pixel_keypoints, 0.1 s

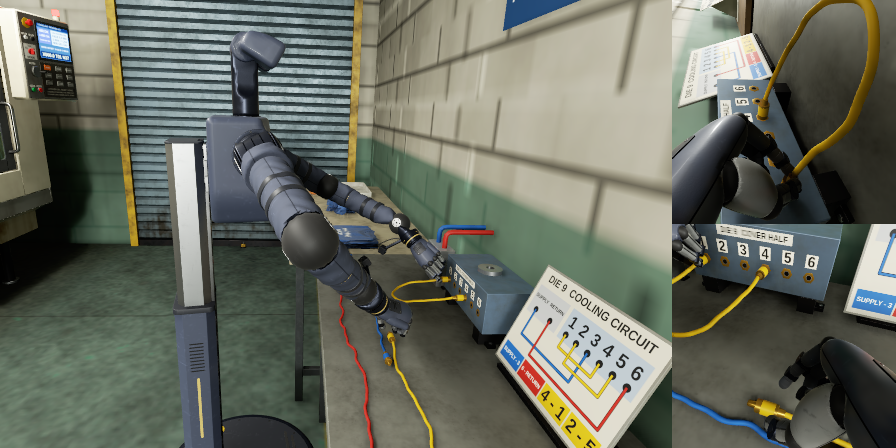R 152 274 1100, -5 68 73, 100 2 5, 19, tips 15 23 124, 15 71 126, 6 44 75, -10 41 66, -21 39 60. L 339 178 1341, 65 72 24, -6 -27 96, 0, tips 18 -36 123, 18 -53 124, 6 -43 67, -9 -40 59, -21 -39 54. Base. Camera 1459, 3 -96 -27

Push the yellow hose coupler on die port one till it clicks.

R564615501548651501565651501t500500500i500500500m500500499r500500500l500500499 L583542504604577504606581504t500481493i502517492m500500497r500499498l500499498 B500500500
